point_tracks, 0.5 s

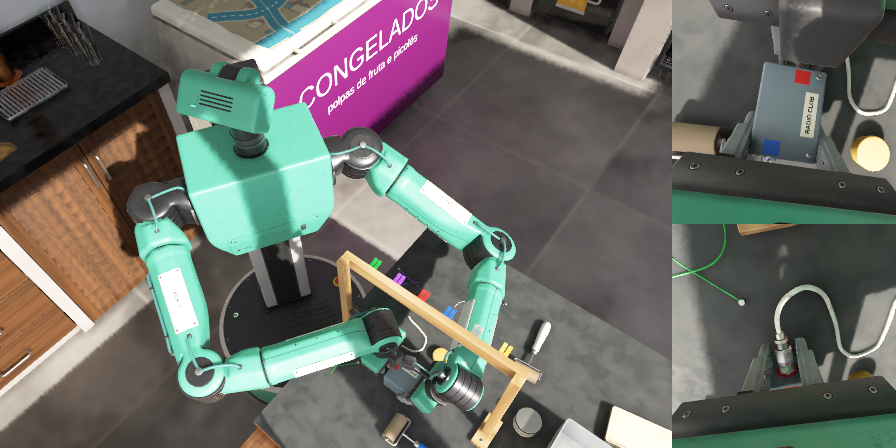R 119 335 1262, 12 55 83, 64 -68 36, 27. L 177 383 1229, -33 27 90, 64 -63 43, 60. Base. Camera 2047, -6 -60 -80
0: (382.2, 343.9, 1.163)
1: (378.3, 369.1, 1.254)
2: (390.0, 354.0, 1.271)
10: (436.0, 385.7, 1.121)
11: (419.8, 372.5, 1.246)
12: (400.1, 398.5, 1.212)
base: (0.000, 0.000, 0.000)

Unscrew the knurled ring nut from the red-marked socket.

0: (360.1, 377.8, 1.161)
1: (380.1, 368.6, 1.270)
2: (387.9, 353.3, 1.255)
10: (435.3, 385.7, 1.121)
11: (418.1, 374.5, 1.245)
12: (400.9, 397.2, 1.214)
base: (0.000, 0.000, 0.001)
